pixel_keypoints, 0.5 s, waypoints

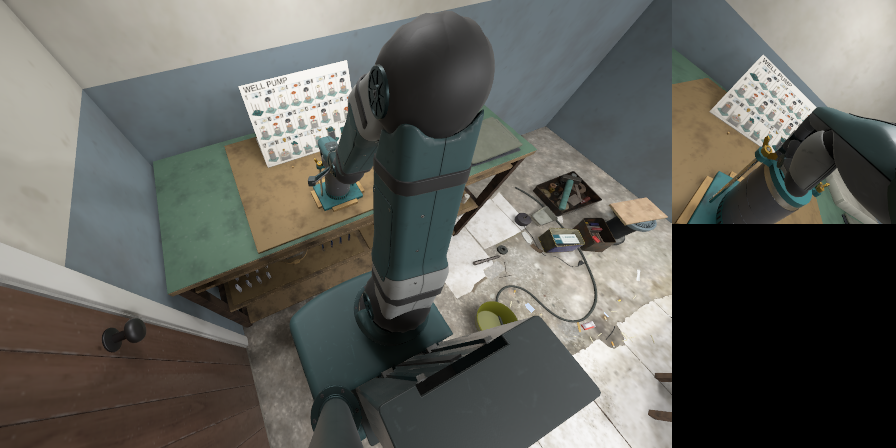R -33 -196 791, -9 18 98, -25 -96 15, 0, tips 21 44 80, 17 49 125, 6 44 74. Base. Head -24 60. Camera 797, 0 -50 -86

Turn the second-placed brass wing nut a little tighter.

R478366446478403453477393454t500500500i505482492m500500500 B500500500 E500496
